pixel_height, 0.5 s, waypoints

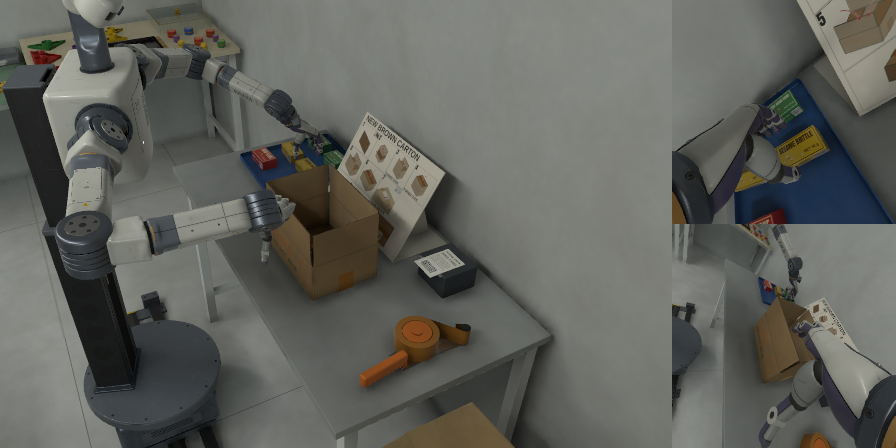R -149 871 1124, 1 98 17, 8 -17 98, 96, tips 15 -36 106, 21 130 107, 4 131 108, -13 130 104, -31 125 83. L -95 1070 1855, -5 100 -4, -87 -7 -48, 67, tips 15 -6 125, 21 -88 125, 4 -88 126, -12 -88 122, -28 -90 109. Base. Camera 1154, 0 59 80, 100 0 0

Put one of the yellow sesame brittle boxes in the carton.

R269238283500500500500t500500500i500500500m500500500r500500500l500500500 L307166032500500500492t500496500i500505500m500505500r500505500l500507500
